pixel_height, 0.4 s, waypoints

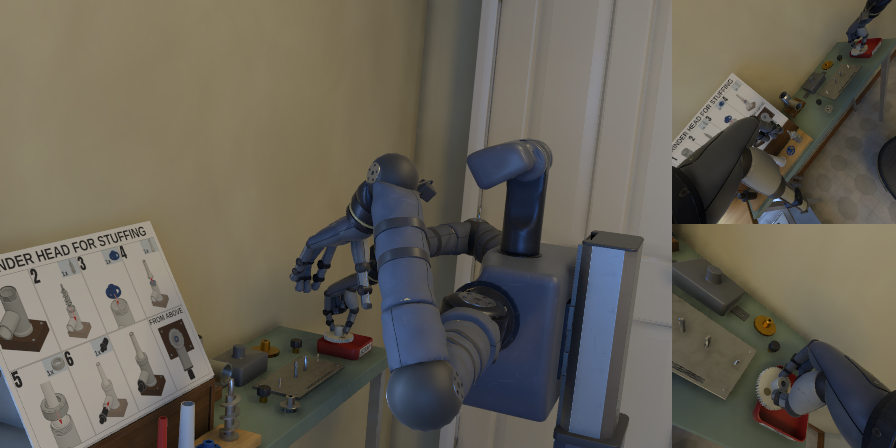R 47 594 1862, 0 100 0, -91 0 42, 9, tips 15 29 124, 16 61 126, 7 45 63, -10 41 57, -22 41 52. L 28 352 1277, 0 100 0, 71 0 -70, 96, tips 15 12 123, 21 -106 124, 4 -106 125, -13 -107 122, -28 -104 102. Base. Camera 669, 1 19 98, 100 -7 0

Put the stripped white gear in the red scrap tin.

R348324066500500500491t501509498i502490497m500500500r500500500l501499501 L338291317500500500500 B500500500
